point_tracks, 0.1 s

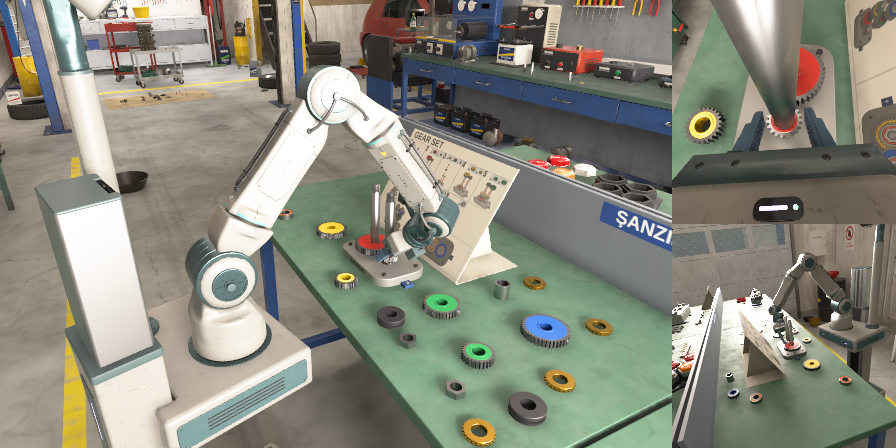R 132 73 1231, -38 40 83, 82 -26 50, 51. Base. Camera 644, -2 -90 -43
0: (413.1, 234.4, 1.131)
1: (376.9, 256.9, 1.213)
2: (399.1, 248.5, 1.249)
base: (0.000, 0.000, 0.000)

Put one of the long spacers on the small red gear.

0: (414.6, 234.1, 1.126)
1: (378.2, 256.7, 1.208)
2: (400.4, 248.3, 1.244)
